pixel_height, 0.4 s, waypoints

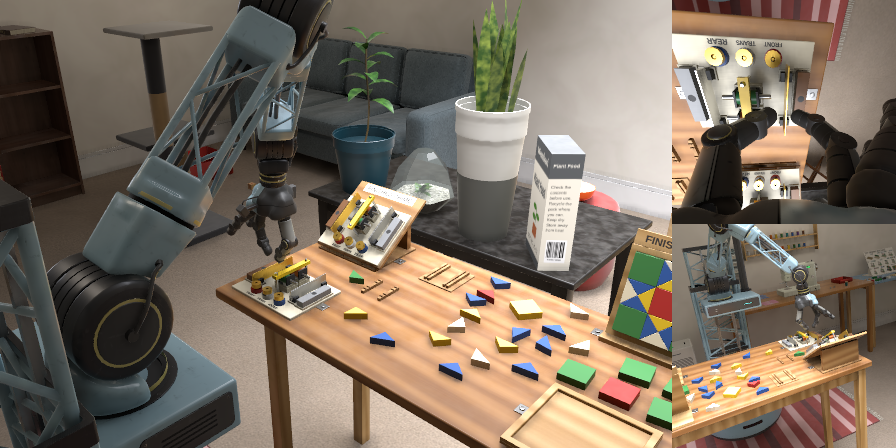R -163 670 1333, -6 100 6, -70 -9 70, 18, tips 0 -22 176, 30 124 157, 0 20 178, -30 126 156. Base. Camera 754, -1 41 91, 100 2 0

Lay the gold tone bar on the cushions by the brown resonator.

R278227160494500495534t500482500i500500501m500519500r500499501 B500500500
